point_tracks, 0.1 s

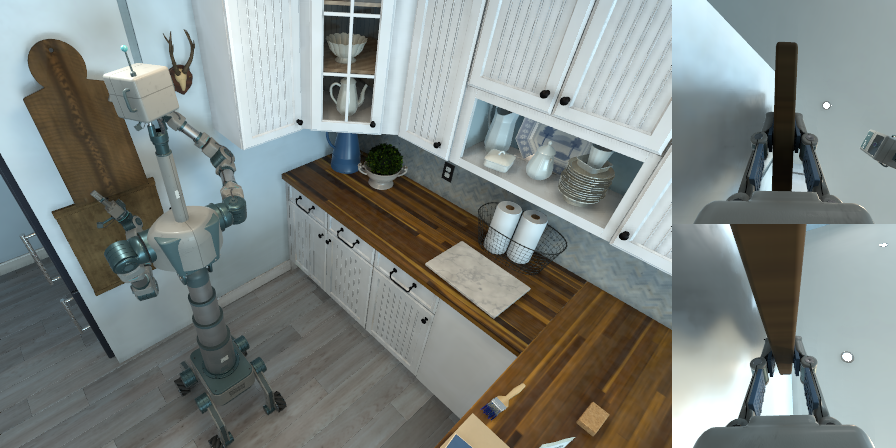R -921 -516 1667, -71 -8 -70, 64 34 -69, 20. L -1041 -132 1748, -42 -61 -67, 64 33 -69, 20. Base. Camera 1469, 3 -77 -64
0: (141.4, 105.8, 1.750)
1: (109.6, 96.9, 1.680)
2: (112.1, 98.1, 1.653)
10: (115.4, 210.0, 1.829)
11: (94.6, 193.7, 1.734)
12: (92.6, 191.1, 1.762)
base: (0.000, 0.000, 0.000)

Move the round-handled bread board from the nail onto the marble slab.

0: (142.3, 105.6, 1.744)
1: (111.2, 97.0, 1.666)
2: (112.5, 97.7, 1.653)
10: (115.6, 209.4, 1.822)
11: (94.4, 192.3, 1.734)
12: (93.3, 191.1, 1.747)
base: (-0.037, 0.004, -0.015)
